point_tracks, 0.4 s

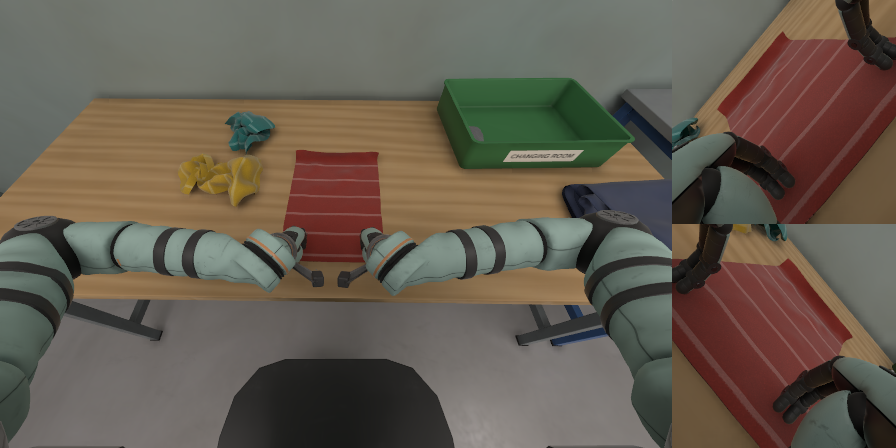R 69 72 560, 0 55 84, -7 -84 55, 36, tips 13 15 104, 17 63 105, 4 63 106. L -82 69 561, 0 55 84, -11 83 -54, 35, tips 13 -15 105, 18 -63 105, 3 -63 105. Base. Head 0 48. Camera 534, 0 -55 -84
0: (372.9, 226.3, 0.460)
1: (367.8, 267.1, 0.545)
2: (364.3, 244.3, 0.575)
3: (0.013, 0.015, 0.104)
4: (0.017, 0.063, 0.105)
5: (0.004, 0.063, 0.106)
10: (290.2, 224.9, 0.461)
11: (295.8, 265.8, 0.546)
12: (300.4, 243.3, 0.576)
13: (0.013, -0.015, 0.105)
14: (0.018, -0.063, 0.105)
15: (0.003, -0.063, 0.105)
base: (0.000, 0.000, 0.000)
head: (-0.001, 0.839)

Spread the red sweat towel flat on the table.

0: (372.6, 228.6, 0.465)
1: (367.6, 268.7, 0.550)
2: (364.1, 246.0, 0.580)
4: (0.018, 0.063, 0.105)
10: (290.6, 227.2, 0.466)
11: (296.1, 267.4, 0.551)
12: (300.7, 245.1, 0.581)
13: (0.013, -0.016, 0.105)
head: (-0.002, 0.839)
